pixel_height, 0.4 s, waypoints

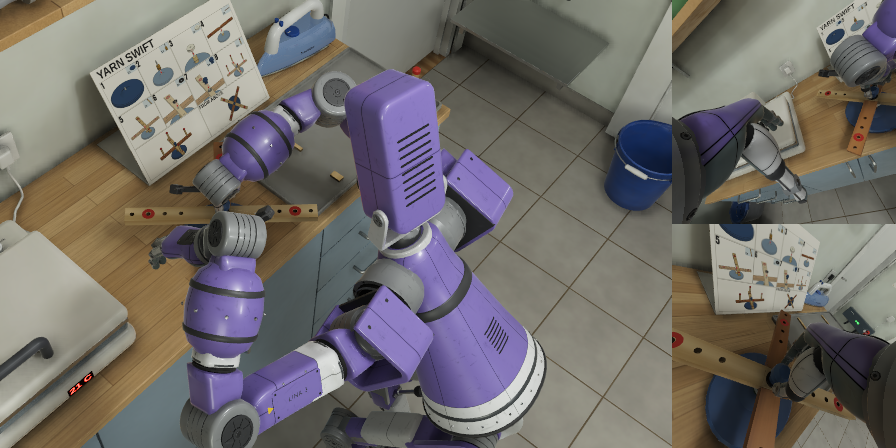R -143 1333 1047, -1 100 0, 8 0 100, 16, tips 14 25 124, 16 68 125, 7 45 63, -10 43 56. L -156 1129 740, 0 100 0, 87 0 -50, 96, tips 15 12 123, 21 -106 124, 4 -106 125, -13 -107 122. Base. Camera 1465, 6 80 60, 100 -8 0

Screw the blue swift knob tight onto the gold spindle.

R221202132500501499485t504511498i501490498m500499500r500501500 L193268336 B500500500
